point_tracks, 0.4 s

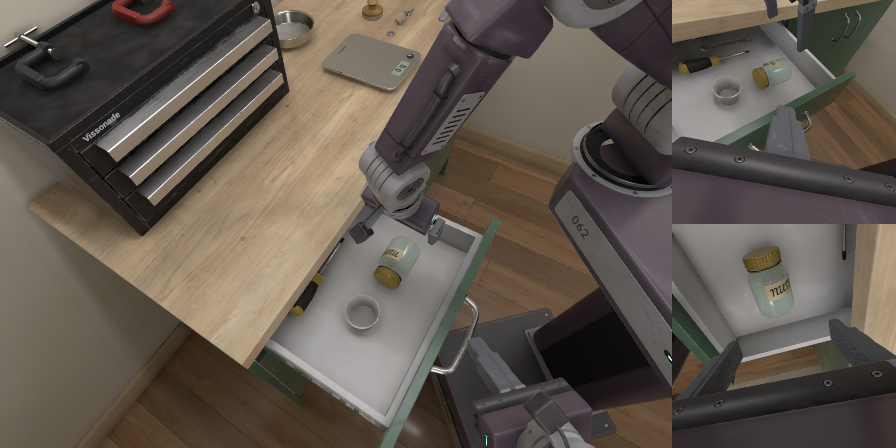R 129 -3 689, 22 24 94, -83 -46 32, 110. L 203 180 523, -13 -34 93, 97 -23 5, 0. Camera 1517, -6 -53 -85
0: (399.4, 202.7, 0.575)
1: (434.6, 237.8, 0.668)
2: (373.5, 205.8, 0.709)
10: (529.0, 419.0, 0.411)
11: (483.6, 346.7, 0.523)
12: (470.3, 350.2, 0.522)

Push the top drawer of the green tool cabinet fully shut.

0: (421.2, 155.7, 0.546)
1: (443.9, 214.6, 0.633)
2: (380.5, 179.7, 0.673)
10: (528.3, 396.8, 0.501)
11: (485.6, 340.1, 0.613)
12: (474.6, 343.8, 0.611)
